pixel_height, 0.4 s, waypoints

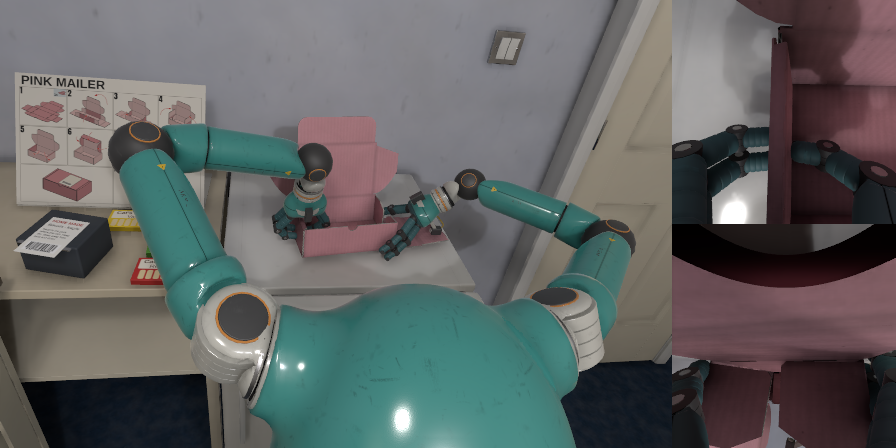R 172 605 891, -79 60 -8, 10 0 -100, 126, tips 0 -80 143, 12 81 143, -12 79 144. L -19 598 846, -8 94 32, 97 0 24, 11, tips 0 13 127, 12 -15 129, -12 -15 128. Base. Camera 627, 6 55 83, 99 -11 0

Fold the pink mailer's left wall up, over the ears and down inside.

R378232023500498500500t500507503i500500500m500500499 L298237017501500500489t500502502i500504498m500504499 B500500500
